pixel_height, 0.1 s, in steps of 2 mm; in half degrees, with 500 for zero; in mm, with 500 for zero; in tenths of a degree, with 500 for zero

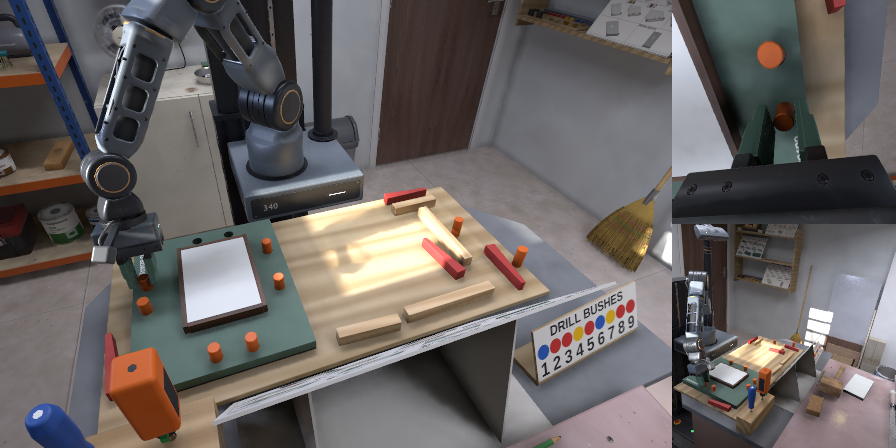R -336 508 474, 10 96 -26, -94 0 -35, 24. Base. Camera 1420, 1 63 78, 100 -1 0

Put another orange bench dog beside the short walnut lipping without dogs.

R140269463 B500500500
